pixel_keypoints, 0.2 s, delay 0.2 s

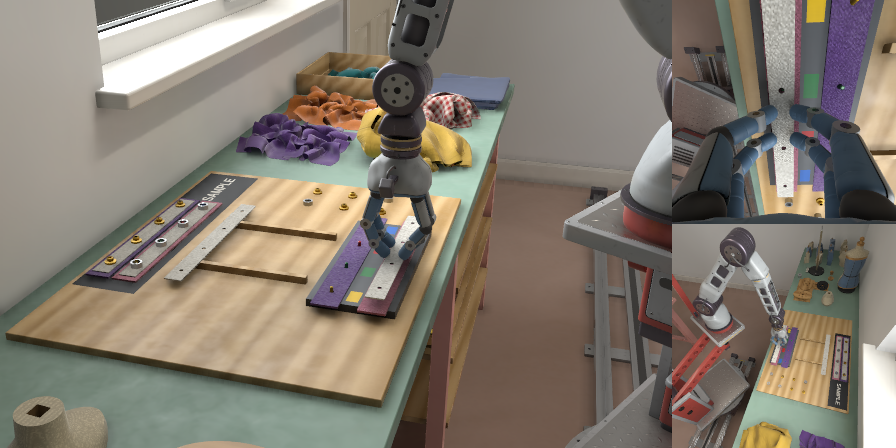R 94 32 1220, 0 92 40, -96 -12 26, 12, tips 18 -14 145, 18 14 146, -18 14 146, -18 -17 146. Base. Camera 581, 0 -91 -41

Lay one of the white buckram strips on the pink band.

R561430504565541505552538502t500505498i500491496m500491496r500510496 B500500500
